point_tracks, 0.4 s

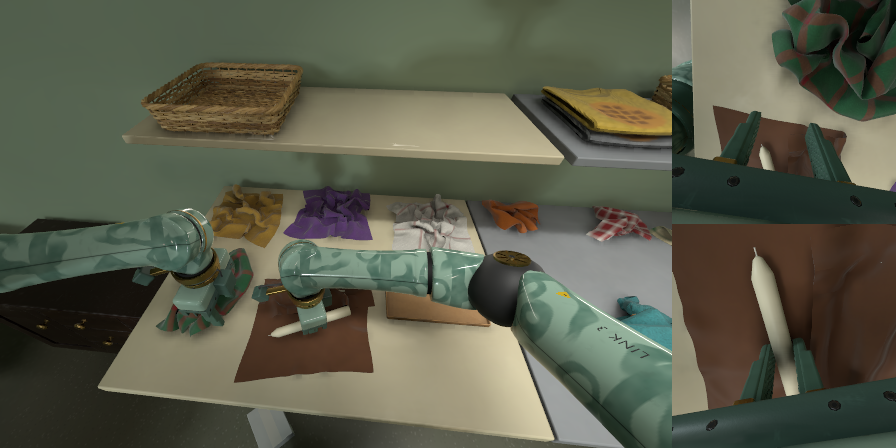R -55 216 582, 0 70 71, -30 -68 67, 22. L -225 165 526, 1 69 72, 9 -72 69, 50. Base. Head 6 46. Camera 1406, 0 -70 -72
0: (306.0, 292.7, 0.496)
1: (312.4, 329.4, 0.568)
2: (307.9, 311.9, 0.595)
10: (199.9, 271.6, 0.440)
11: (229.0, 289.6, 0.551)
12: (215.3, 322.5, 0.502)
base: (0.000, 0.000, 0.000)
head: (0.098, 0.800)

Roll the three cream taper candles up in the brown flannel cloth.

0: (305.7, 286.1, 0.486)
1: (312.1, 323.5, 0.559)
2: (307.9, 307.4, 0.584)
10: (199.8, 271.7, 0.440)
11: (228.8, 289.7, 0.550)
12: (215.2, 322.6, 0.502)
